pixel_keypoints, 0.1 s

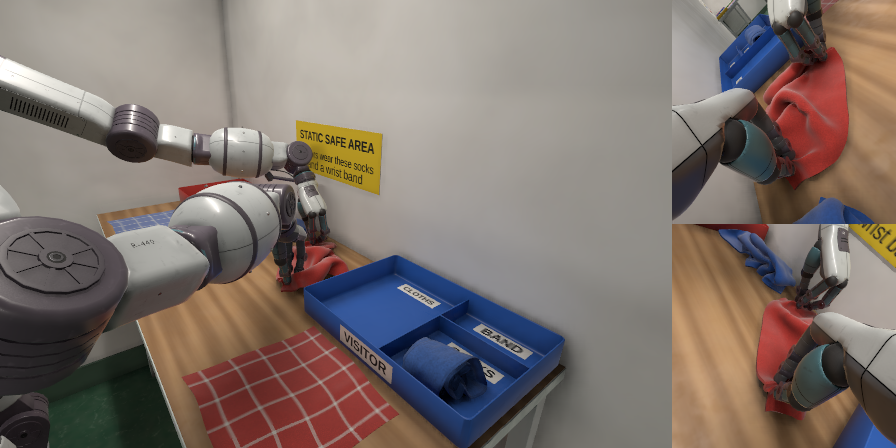R -116 125 913, -1 93 36, 31 -34 89, 0, tips 21 44 154, 29 63 155, 5 62 154. L -66 42 1114, 7 91 42, -49 -33 81, 0, tips 21 -45 155, 31 -63 155, 5 -62 154. Base. Camera 477, 1 -93 -36

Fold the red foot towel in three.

R450494491t505534485i500477489m501490495 L472450488474504489477508489t504462484i497524489m502510495 B500500500
